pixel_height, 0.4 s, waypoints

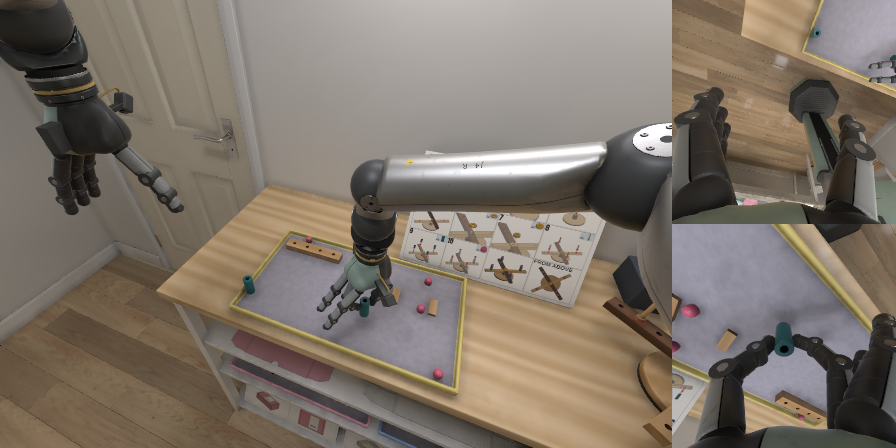R 63 541 389, 0 100 0, -92 0 -39, 16, tips 0 -18 144, 23 96 134, 0 16 146, -23 92 138. L -315 258 369, 0 100 0, 99 0 -11, 126, tips 0 76 145, 23 -74 147, 0 -74 147, -23 -74 147. Base. Camera 612, 0 64 77, 100 0 0

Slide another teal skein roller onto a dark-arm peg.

R408293101500500500486t500512495i500489507m500481492r500496503 L126198354500500500500 B500500500
